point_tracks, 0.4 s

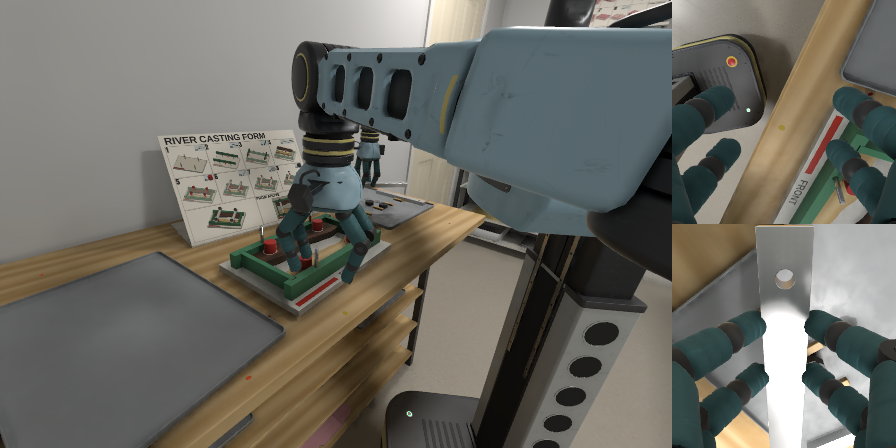R 100 -140 1005, -4 92 39, -25 -39 89, 19, tips 19 -17 130, 19 18 130, -19 18 131, -19 -17 130. L -14 50 405, -4 92 39, -95 -15 28, 56, tips 19 36 131, 19 -36 131, -19 -36 131, -19 36 131. Base. Camera 376, 4 -92 -39
0: (368.0, 144.7, 0.958)
1: (366.9, 182.8, 0.988)
2: (363.0, 179.8, 1.022)
3: (0.019, -0.017, 0.130)
4: (0.019, 0.018, 0.130)
5: (-0.019, 0.018, 0.131)
6: (-0.019, -0.017, 0.130)
10: (326.8, 172.1, 0.358)
11: (299.0, 254.8, 0.415)
12: (351.6, 265.3, 0.394)
13: (0.019, 0.036, 0.131)
14: (0.019, -0.036, 0.131)
15: (-0.019, -0.036, 0.131)
16: (-0.019, 0.036, 0.131)
base: (0.000, 0.000, 0.000)

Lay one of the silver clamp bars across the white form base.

0: (356.9, 144.5, 0.856)
1: (357.2, 186.1, 0.895)
2: (351.1, 184.5, 0.909)
3: (0.019, 0.013, 0.113)
4: (0.019, -0.026, 0.098)
5: (-0.019, -0.026, 0.098)
6: (-0.019, 0.026, 0.099)
10: (326.6, 172.2, 0.358)
11: (298.7, 254.8, 0.415)
12: (351.8, 265.4, 0.394)
14: (0.019, -0.037, 0.131)
